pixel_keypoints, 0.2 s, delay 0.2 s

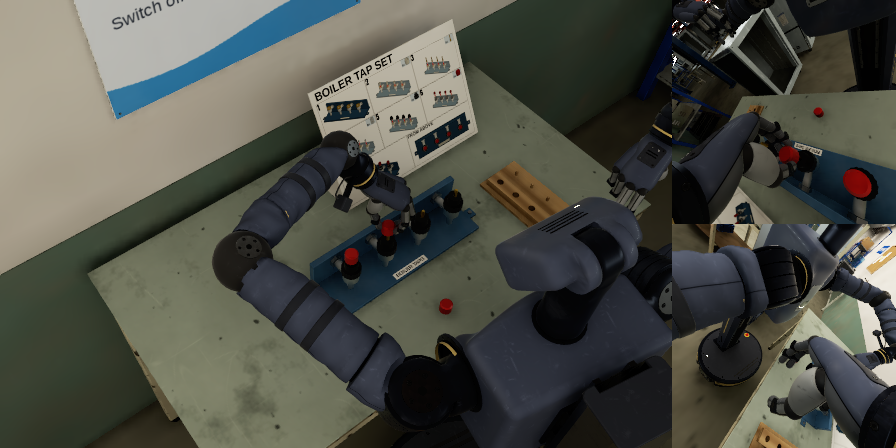R 549 -35 1318, 0 59 81, -70 57 -42, 53, tips 15 13 124, 24 81 125, 6 81 125, -10 40 66, -22 39 60. L 107 2 1436, -1 58 81, -99 -10 7, 19, tips 15 -29 124, 24 -63 125, 6 -63 125, -10 -43 56, -22 -42 50. Base. Camera 2139, 0 -58 -81

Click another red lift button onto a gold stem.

R815407500803453501780488499t500500500i501500500m500500500r500500500l500500500 L555446501546501501558503501t502473490i498514495m500513495r500500500l501501501 B500500500
